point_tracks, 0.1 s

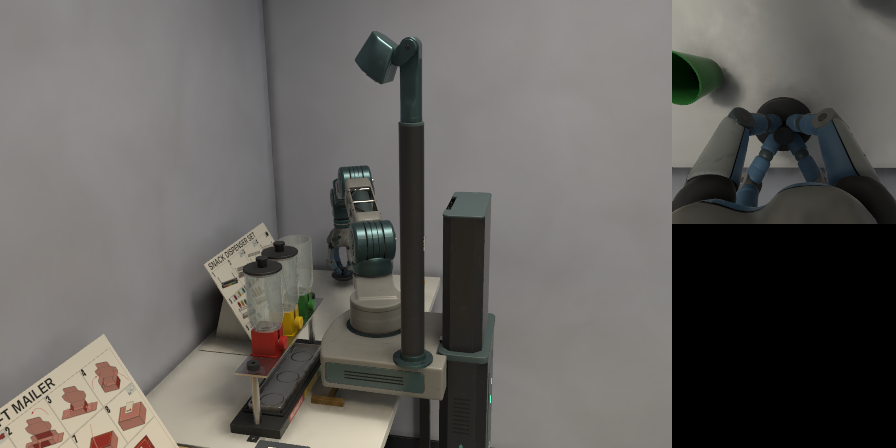R 27 161 2312, 3 96 28, -50 -22 84, 17, tips 0 -18 156, 18 0 157, 0 18 157, -18 0 156. Base. Camera 851, -4 -96 -28
0: (341.6, 236.1, 2.279)
1: (345.3, 270.0, 2.297)
2: (340.0, 267.0, 2.328)
3: (0.000, -0.018, 0.156)
4: (0.018, 0.000, 0.157)
5: (0.000, 0.018, 0.157)
6: (-0.018, 0.000, 0.156)
base: (0.000, 0.000, 0.000)

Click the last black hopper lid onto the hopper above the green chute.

0: (337.1, 230.5, 2.249)
1: (340.0, 264.2, 2.273)
2: (336.7, 262.6, 2.291)
3: (0.000, 0.000, 0.147)
4: (-0.010, 0.000, 0.140)
5: (0.001, -0.008, 0.141)
6: (0.007, 0.000, 0.141)
